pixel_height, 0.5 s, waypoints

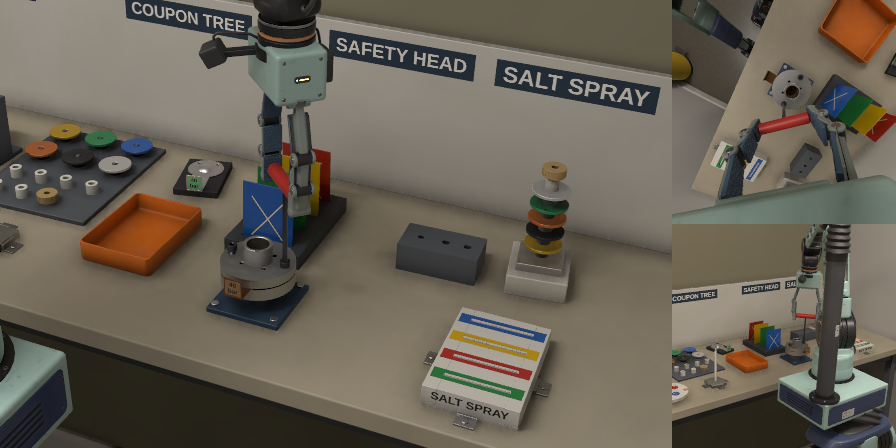R -42 591 1070, 0 100 1, -40 -1 92, 78. Base. Camera 775, 2 52 86, 100 -3 0

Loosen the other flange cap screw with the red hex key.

R285182183499365499490 B500500500
